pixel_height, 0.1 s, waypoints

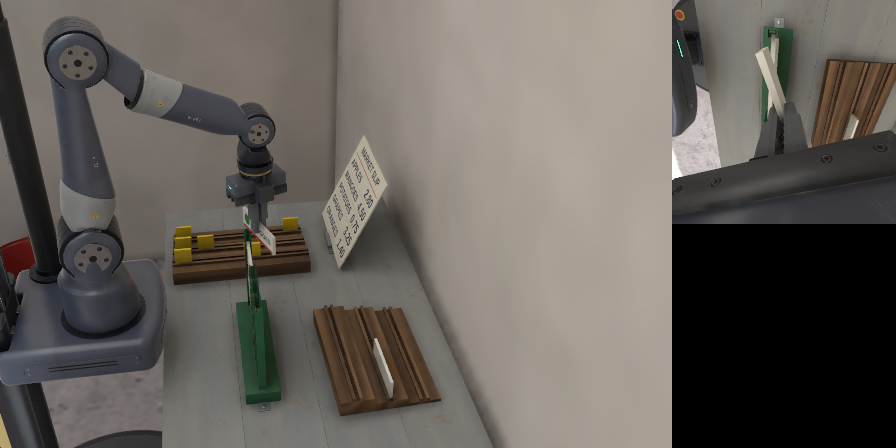R -142 842 1255, 0 100 0, 84 0 54, 5. Base. Camera 1135, 1 55 83, 100 -2 0

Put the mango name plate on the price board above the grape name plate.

R248223293500541500495 B500501500
